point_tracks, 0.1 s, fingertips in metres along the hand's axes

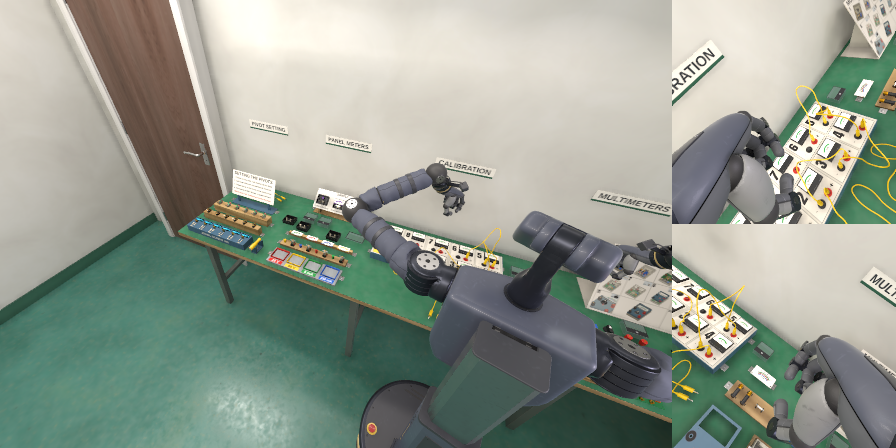R 869 149 901, -23 72 66, 21 -62 75, 13, tips 17 27 107, 17 67 108, 6 43 74, -10 40 66, -22 40 59. L 463 -38 1106, 9 86 50, -83 34 -44, 11, tips 17 -28 106, 18 -65 108, 6 -44 74, -10 -40 66, -21 -40 59. Base. Camera 1040, 3 -77 -64
0: (639.1, 244.3, 0.822)
1: (606.6, 273.0, 0.888)
2: (601.3, 265.3, 0.913)
3 thumb: (0.017, 0.027, 0.107)
4 index: (0.017, 0.067, 0.108)
5 middle: (0.006, 0.043, 0.074)
6 ring: (-0.010, 0.040, 0.066)
7 little: (-0.022, 0.040, 0.059)
10: (455.4, 185.3, 1.047)
11: (449.2, 214.7, 1.099)
12: (454.2, 212.1, 1.113)
13 thumb: (0.017, -0.028, 0.106)
14 index: (0.018, -0.065, 0.108)
15 middle: (0.006, -0.044, 0.074)
16 ring: (-0.010, -0.040, 0.066)
17 little: (-0.021, -0.040, 0.059)
base: (0.000, 0.000, 0.000)

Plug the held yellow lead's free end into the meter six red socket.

0: (639.1, 244.4, 0.822)
1: (606.6, 273.0, 0.889)
2: (601.3, 265.4, 0.913)
3 thumb: (0.017, 0.027, 0.106)
5 middle: (0.006, 0.044, 0.074)
7 little: (-0.021, 0.040, 0.059)
10: (456.5, 186.3, 1.056)
11: (450.1, 215.5, 1.108)
12: (455.2, 213.0, 1.122)
15 middle: (0.006, -0.043, 0.074)
